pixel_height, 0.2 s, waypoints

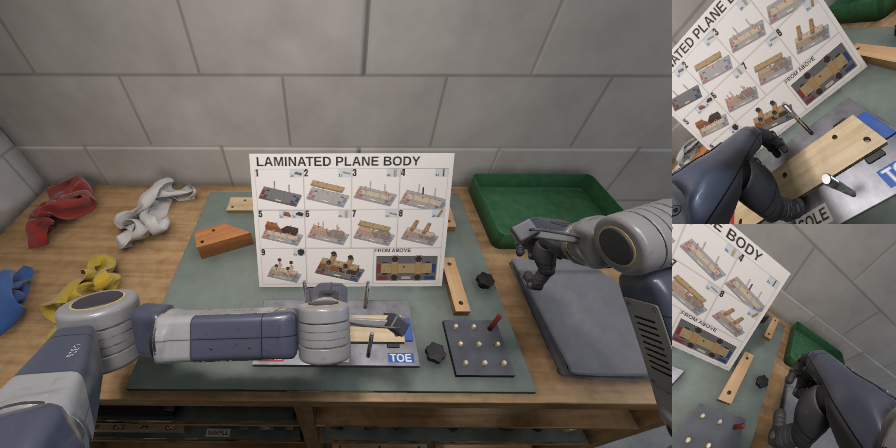R 325 453 332, 0 100 0, 16 0 99, 23, tips 16 19 107, 17 71 108, 6 44 74, -10 40 66, -22 39 60. L -1 588 297, -1 100 1, -1 1 -100, 67, tips 15 -5 124, 24 -87 125, 7 -87 125, -10 -41 60, -22 -41 54. Base. Head 0 46. Camera 646, 0 72 69, 100 0 0

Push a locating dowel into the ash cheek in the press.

R511279170500508500491t502507500i500498500m500500501r500500500l500500500 L333311100500500500499t500500500i500500500m500500500r500501505l500501503 B500500500
